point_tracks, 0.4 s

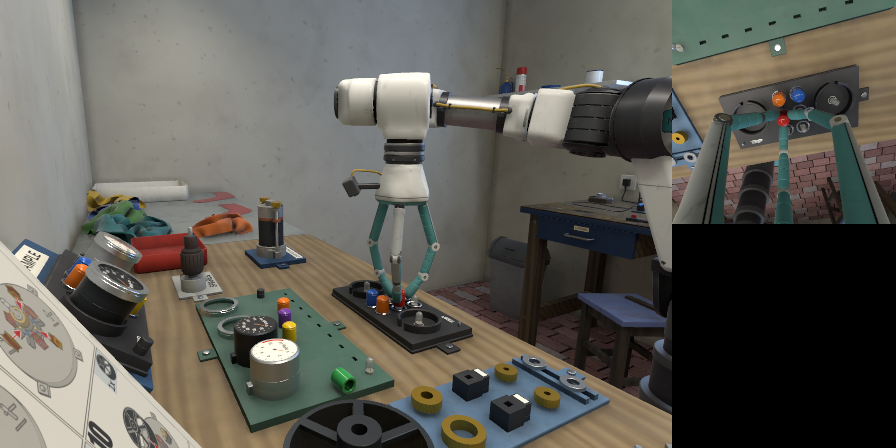R 99 108 640, -1 98 20, 26 -20 95, 15, tips 0 -14 199, 11 6 200, -13 7 199. Camera 1126, 1 -98 -20
0: (400.4, 216.8, 0.615)
1: (396.2, 295.0, 0.624)
2: (398.7, 287.3, 0.656)
3: (0.000, -0.014, 0.199)
4: (0.011, 0.006, 0.200)
5: (-0.013, 0.007, 0.199)

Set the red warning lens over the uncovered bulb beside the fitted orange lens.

0: (400.7, 221.4, 0.617)
1: (396.6, 297.7, 0.632)
2: (397.9, 293.1, 0.651)
3: (0.000, -0.010, 0.198)
4: (0.004, 0.002, 0.197)
5: (-0.006, 0.004, 0.197)
